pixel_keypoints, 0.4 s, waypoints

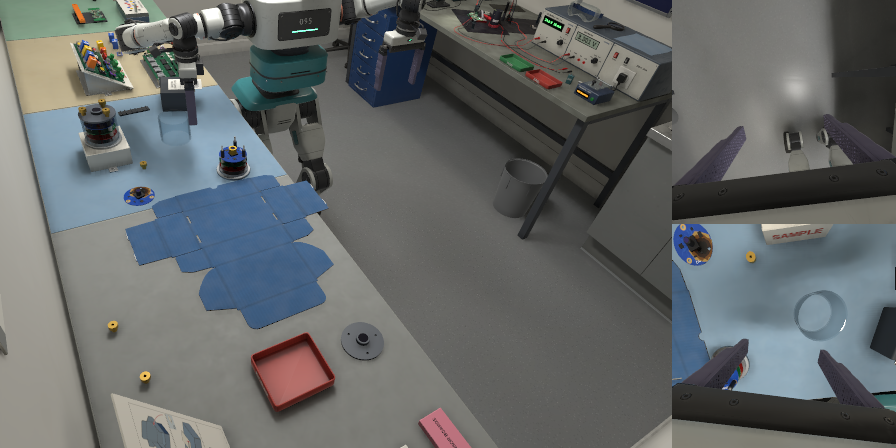R -444 -351 1491, -11 72 68, -25 -68 69, 114. L 193 -461 1579, -12 73 68, -85 28 -44, 128. Base. Camera 948, 11 -73 -68

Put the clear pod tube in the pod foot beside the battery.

R331272530337342530336309528 L565235500
